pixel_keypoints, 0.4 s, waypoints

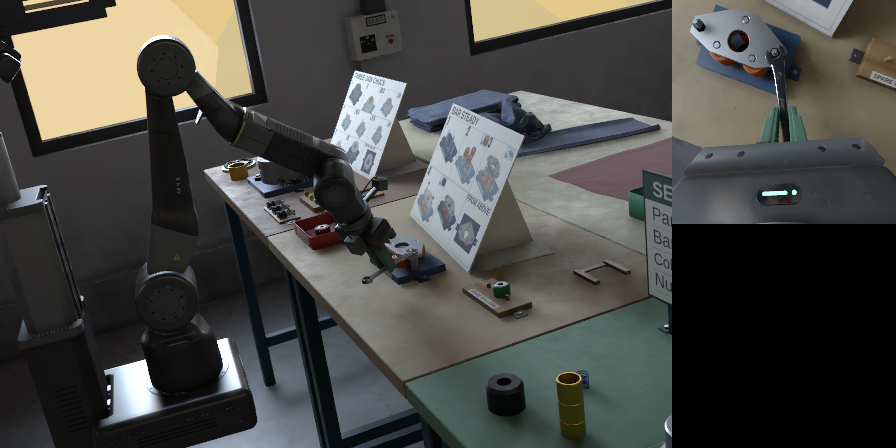R 101 82 1650, 47 69 56, 70 11 -71, 13. Base. Camera 697, -17 -93 -33

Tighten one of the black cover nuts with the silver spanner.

R507492523537552512541555516 B500500500
